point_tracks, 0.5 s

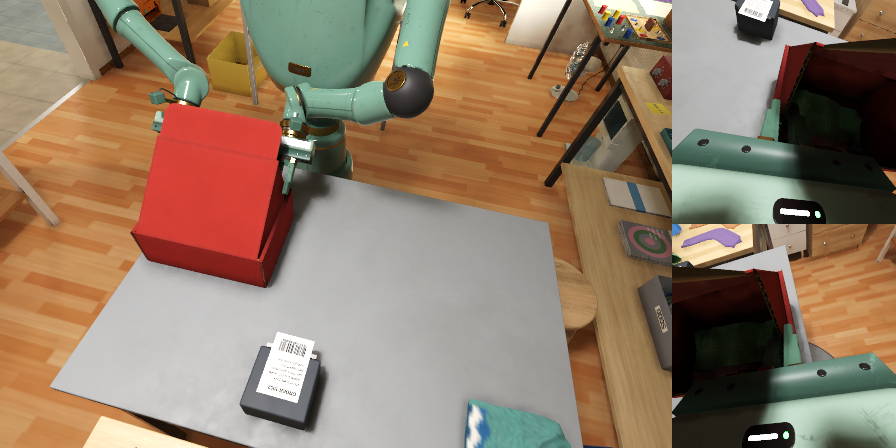R -393 -136 877, -22 97 -5, -97 -22 11, 3. L -128 -82 855, -22 98 -4, -98 -21 6, 13. Base. Camera 784, 6 -62 -79
0: (181.9, 117.0, 0.882)
1: (174.1, 166.5, 0.875)
2: (165.2, 164.6, 0.878)
10: (291.1, 137.6, 0.860)
11: (272.9, 186.2, 0.856)
12: (286.5, 189.1, 0.854)
base: (0.000, 0.000, 0.000)

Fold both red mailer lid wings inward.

0: (182.0, 117.2, 0.882)
1: (174.4, 166.8, 0.876)
2: (165.0, 164.7, 0.878)
10: (291.2, 137.6, 0.860)
11: (272.3, 186.1, 0.856)
12: (287.2, 189.3, 0.854)
